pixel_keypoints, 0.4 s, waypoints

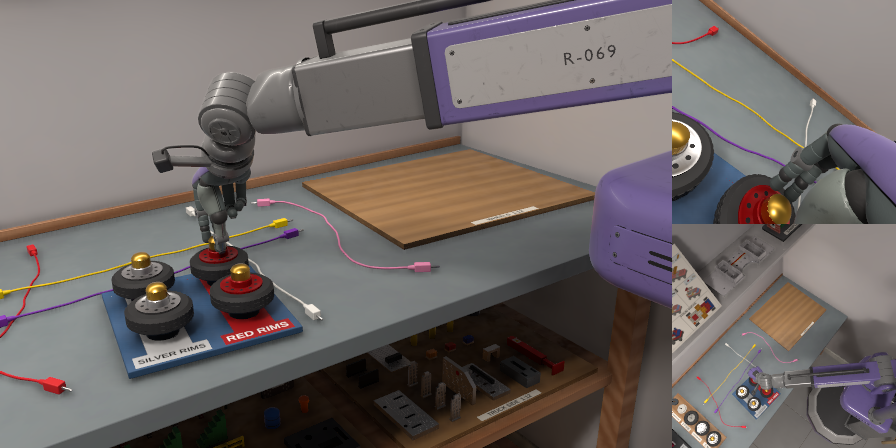R -169 20 953, 5 93 37, -39 -32 86, 29, tips 15 26 122, 24 69 123, 6 69 123, -9 31 78, -18 32 70. Base. Camera 447, -3 -93 -37

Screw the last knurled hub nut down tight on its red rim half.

R371397499394521514367517485t500499500i500500500m500499500r500500500l500500500 B500500500
